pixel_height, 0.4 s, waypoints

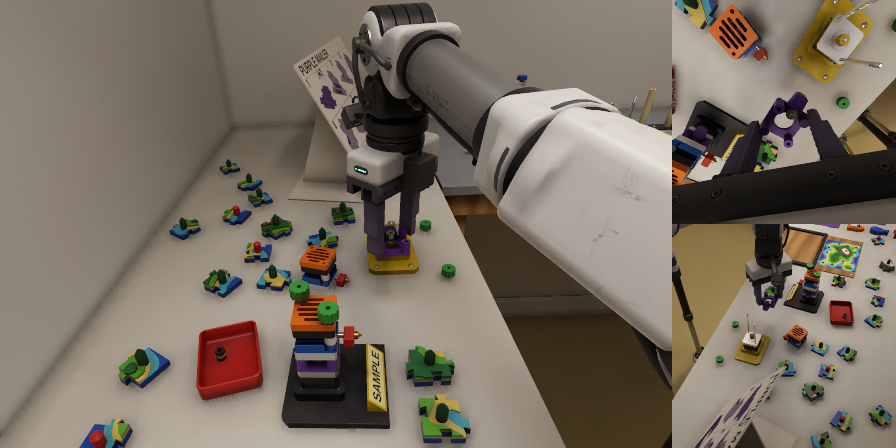R 56 277 432, -1 100 0, 71 0 70, 53. Base. Camera 386, -3 51 86, 100 5 0

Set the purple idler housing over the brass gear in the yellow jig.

R392174163500500500490 B500500500
